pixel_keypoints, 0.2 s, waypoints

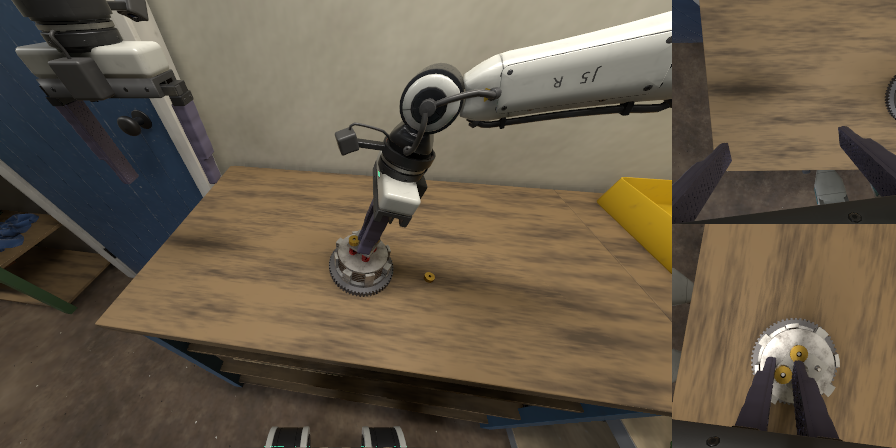R 56 35 434, -20 67 71, 10 -71 70, 20. L -270 -81 364, 0 70 72, 100 0 0, 128. Base. Head 0 46. Camera 456, 0 -70 -72

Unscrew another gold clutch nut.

R550454500528531516528519484 L283301501 B500500500 E500499
